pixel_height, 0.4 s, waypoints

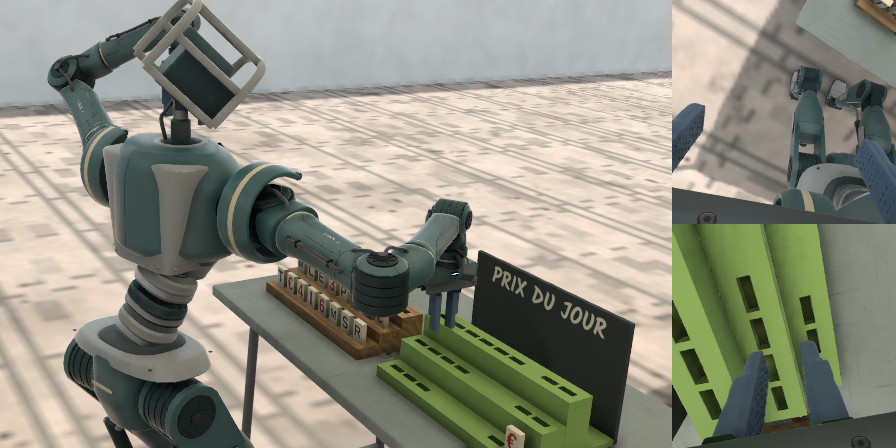R 230 689 1568, 0 100 0, -86 0 -51, 25. L -327 412 2051, 0 100 1, 75 0 -66, 110. Base. Camera 846, 1 31 95, 100 -4 0

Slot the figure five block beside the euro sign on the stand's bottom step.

R401287167501500500500 L184114434 B500500500
